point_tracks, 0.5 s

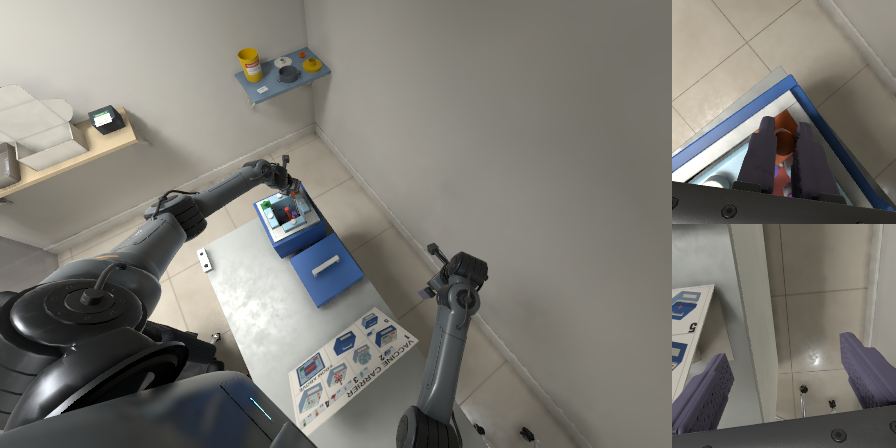R 315 193 772, -2 40 92, 78 -57 26, 94. L -179 -155 1026, 12 2 99, 96 25 -12, 18. Base. Camera 1071, 0 -42 -91
0: (449.7, 275.5, 0.662)
1: (420.6, 294.4, 0.757)
2: (444.4, 271.8, 0.787)
10: (284.1, 181.4, 0.907)
11: (297.4, 187.9, 1.024)
12: (289.0, 185.8, 1.029)
base: (0.000, 0.000, 0.000)

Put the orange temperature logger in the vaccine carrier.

10: (284.6, 182.9, 0.916)
11: (297.3, 189.1, 1.033)
12: (290.0, 187.2, 1.037)
